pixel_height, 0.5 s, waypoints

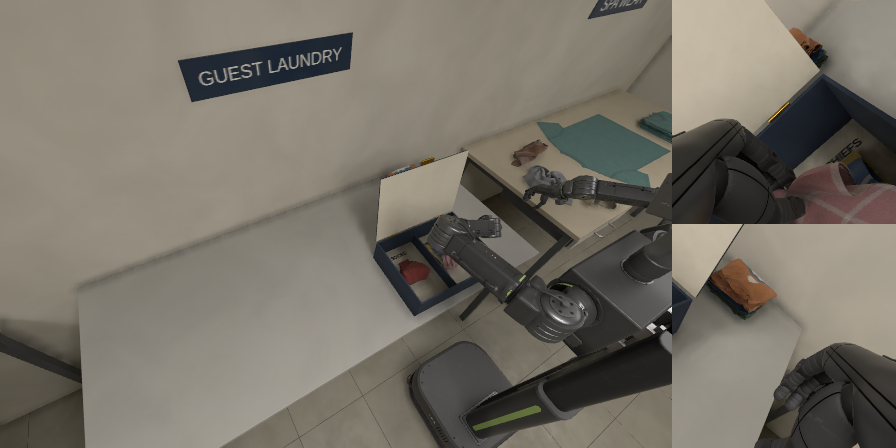R 834 864 856, -3 100 4, -47 -5 88, 34, tips 13 16 105, 18 62 106, 4 62 105, -10 63 102, -23 65 92. L 546 983 769, -1 100 2, 47 3 -88, 0, tips 12 -30 104, 18 -44 106, 4 -41 106, -10 -39 103, -23 -39 92. Base. Camera 1116, 4 77 64, 100 -5 0

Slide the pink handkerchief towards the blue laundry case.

R530202252499500499501t500499500i501500499m500501500l500499500 L458226180525500513500t502488496i499507497m500503498r500500500l500500500 B500500500
